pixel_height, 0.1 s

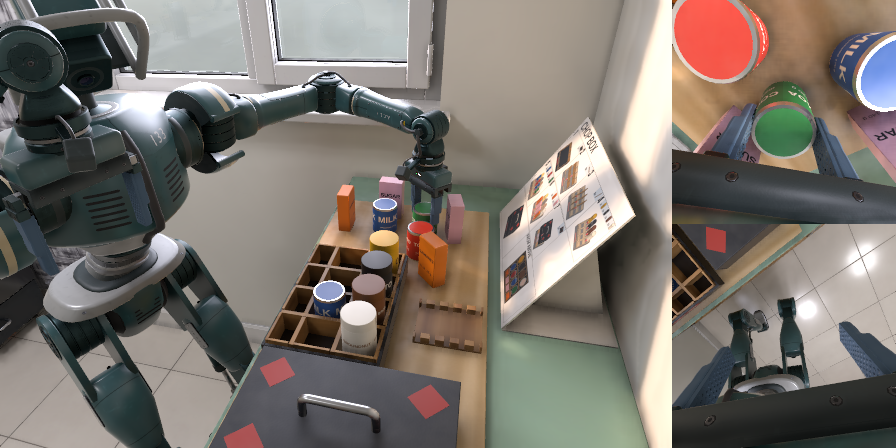R -300 296 465, 0 100 0, -60 0 -80, 110. L 177 568 934, 0 100 0, -49 0 87, 57. Base. Camera 638, -3 53 85, 100 5 0

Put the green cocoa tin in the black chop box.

R098236342 L424212071500500500490 B500500500
